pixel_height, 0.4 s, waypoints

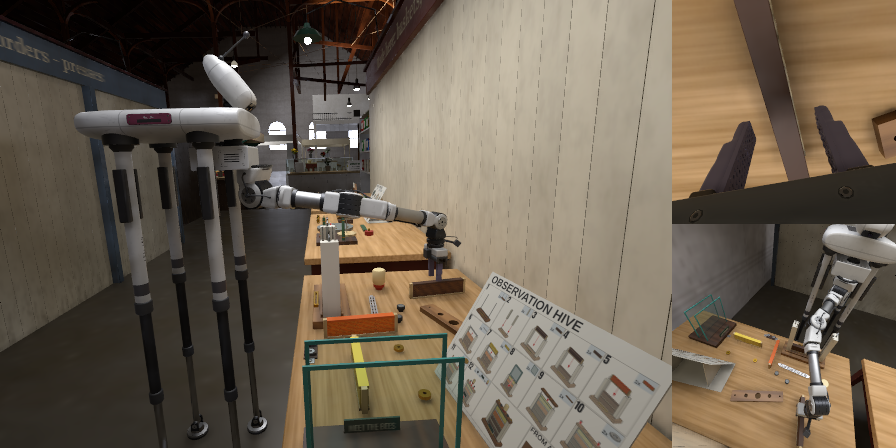R 380 475 1312, 0 100 -1, 19 -1 -98, 54. Base. Camera 560, -1 19 98, 100 3 0

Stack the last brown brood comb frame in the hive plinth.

R433281058500500500500 B500500500
